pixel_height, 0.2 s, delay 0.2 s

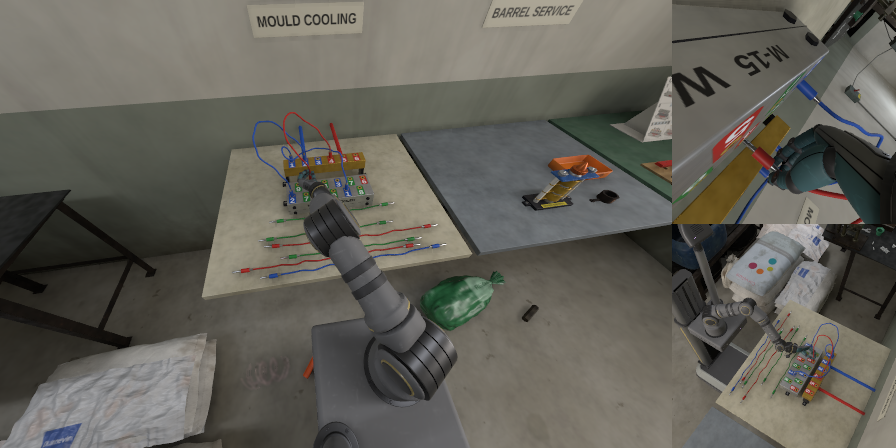R -101 557 697, 13 7 99, -99 0 13, 3, tips 13 32 105, 20 49 106, 6 44 106. Base. Head -9 52. Camera 674, 0 78 62, 100 0 0

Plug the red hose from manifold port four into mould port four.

R309172117500500500497t501517493i498491497m499490495 B500500500
